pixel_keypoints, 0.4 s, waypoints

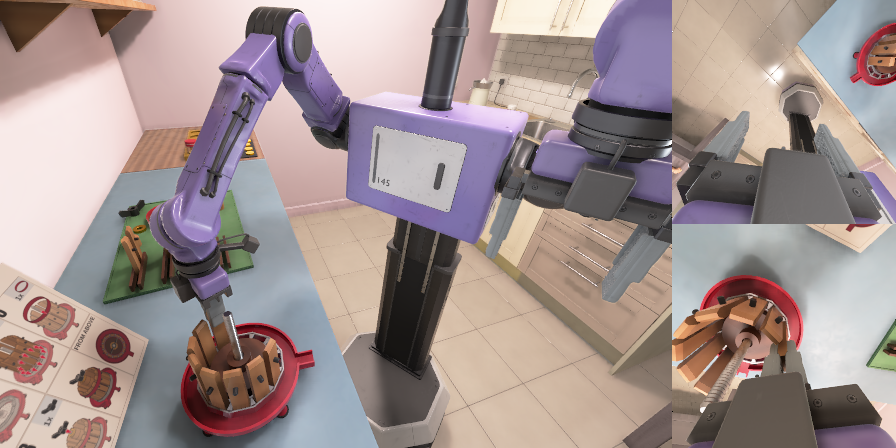R -225 170 564, -2 83 56, -70 -41 59, 10. L 220 39 309, -2 83 56, -81 -34 48, 94. Base. Camera 1468, 2 -83 -56

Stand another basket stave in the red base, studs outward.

R366568510383643514378634503 L773386500 B500500500
